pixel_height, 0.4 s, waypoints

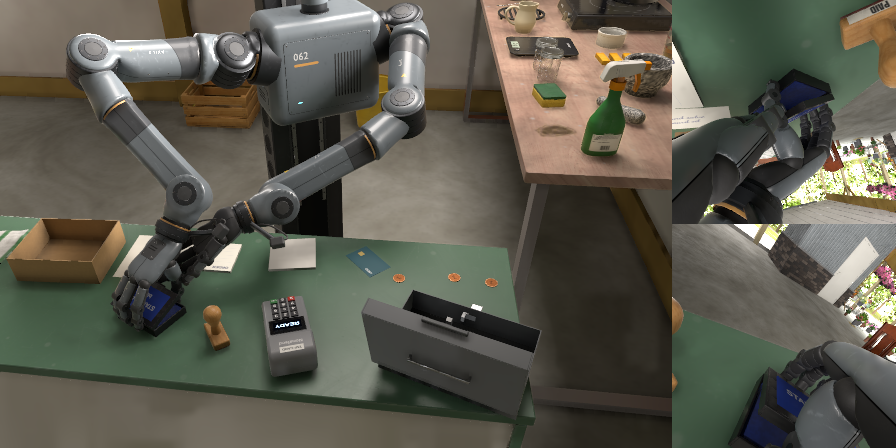R -353 744 744, -8 99 -13, -60 -15 -78, 77, tips 15 4 123, 28 98 123, 6 98 124, -17 101 121. L -319 629 785, -71 -42 -57, 57 -81 -12, 25, tips 59 -103 74, 32 -136 104, 6 -153 102, -22 -144 97. Camera 766, -2 60 80, 100 3 0

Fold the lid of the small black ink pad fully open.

R154304034500500501519t502485499i501505501m500508500r499506500 L174243135496500499501t498499500i500496496m500501499r500500500
